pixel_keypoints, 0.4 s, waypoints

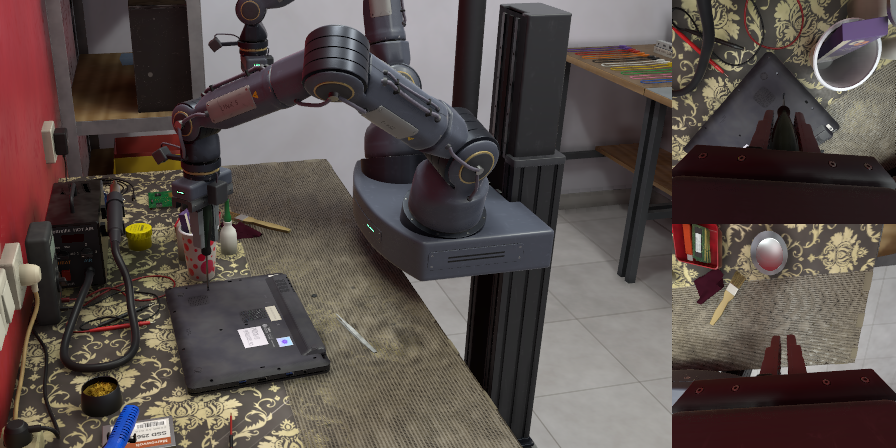R -191 -281 1886, -1 91 41, -24 -40 89, 8. L -237 24 1455, -1 91 41, 54 -34 77, 26. Base. Camera 747, 1 -91 -41

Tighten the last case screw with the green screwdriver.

R417245500420325498418319502 L365425500369515494370521507 B500500500
